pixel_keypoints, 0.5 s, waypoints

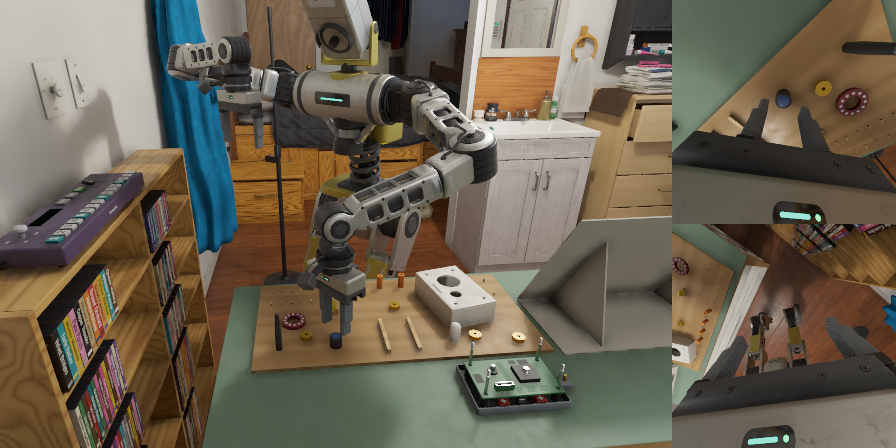R -234 -211 1091, 0 92 40, -78 -25 58, 110. L 0 188 835, 1 92 40, -68 -29 68, 42. Base. Camera 569, 0 -92 -40

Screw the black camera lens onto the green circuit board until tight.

R402299500 L498586513488654512509676513 B500500500
